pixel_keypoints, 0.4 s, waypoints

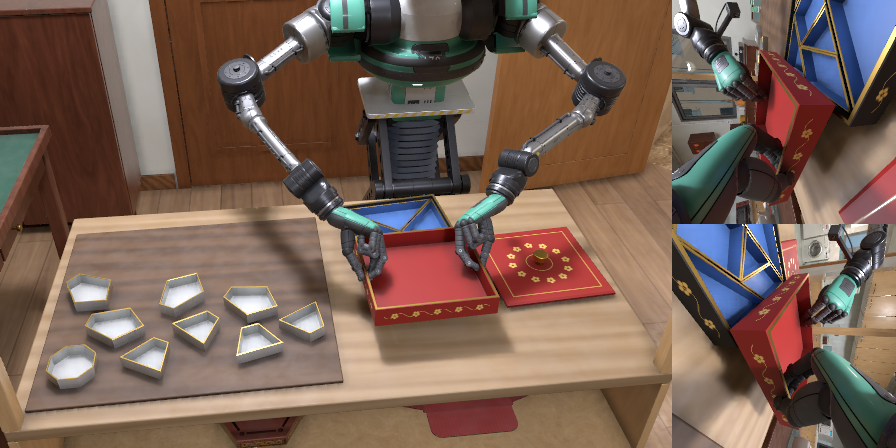R 57 98 1361, 9 98 -15, 99 -8 11, 0, tips 15 40 123, 23 54 126, 6 54 125, -10 41 57, -22 41 52. L 282 79 1387, 10 98 -14, 99 -8 11, 0, tips 15 -41 123, 24 -55 125, 7 -55 125, -10 -42 57, -22 -41 52. Base. Camera 965, 0 -81 -59

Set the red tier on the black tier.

R516447549516533551526532550t506539476i495477488m499480488r499500500l501499501 L621432554632515554622515554t506461476i495520489m498522486r500500500l500500500 B500500500
